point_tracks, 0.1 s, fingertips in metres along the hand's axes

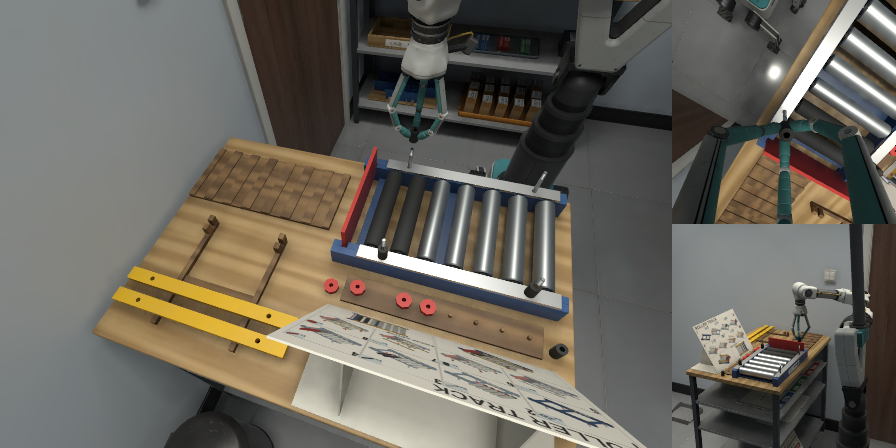R 167 -197 752, 7 56 82, -28 80 -52, 13, tips 0 -11 199, 13 8 199, -11 7 199. Base. Camera 683, -7 -57 -82
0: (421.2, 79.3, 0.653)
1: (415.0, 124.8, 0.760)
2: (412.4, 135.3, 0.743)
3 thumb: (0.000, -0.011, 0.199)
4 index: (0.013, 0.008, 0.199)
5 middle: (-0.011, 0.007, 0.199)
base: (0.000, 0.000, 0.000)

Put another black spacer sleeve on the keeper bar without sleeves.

0: (419.4, 89.3, 0.671)
1: (413.1, 134.5, 0.775)
2: (411.6, 140.7, 0.764)
3 thumb: (0.000, 0.002, 0.195)
4 index: (-0.005, -0.003, 0.191)
5 middle: (0.005, -0.001, 0.193)
